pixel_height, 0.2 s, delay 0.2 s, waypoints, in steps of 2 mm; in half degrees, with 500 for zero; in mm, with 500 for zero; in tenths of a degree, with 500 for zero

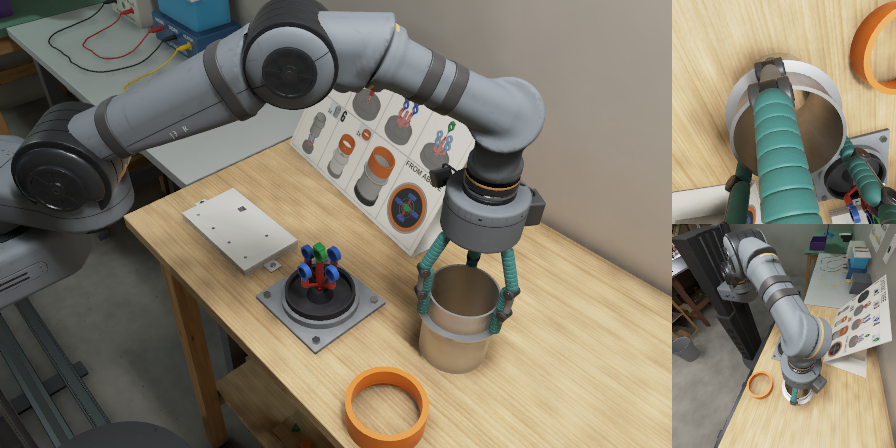R 181 623 547, -1 100 -1, -33 -1 -94, 98. Base. Camera 1575, 0 66 75, 100 -1 0

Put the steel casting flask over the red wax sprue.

R443264505500500500491 B500501500
